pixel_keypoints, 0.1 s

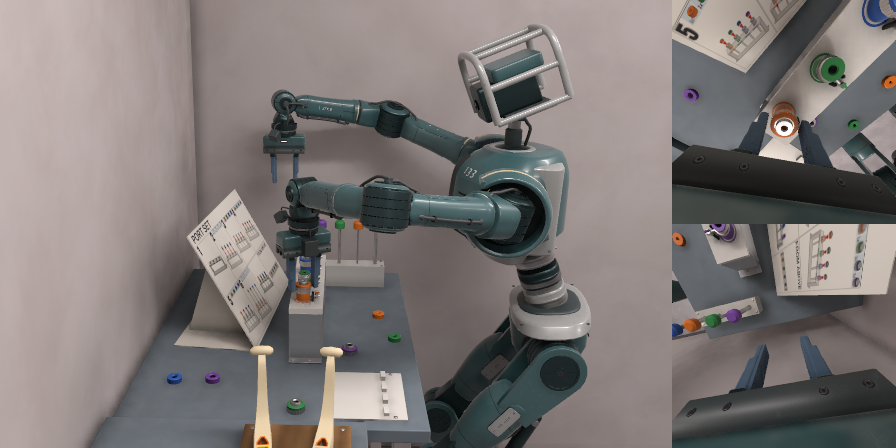R -140 -125 2014, 0 96 29, -100 -1 1, 45. L -72 131 1616, -2 95 31, 90 -12 42, 43. Base. Camera 1525, 2 -96 -29

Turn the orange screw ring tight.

R448366500460431500437431500 L467510501476580507457593493 B500500500
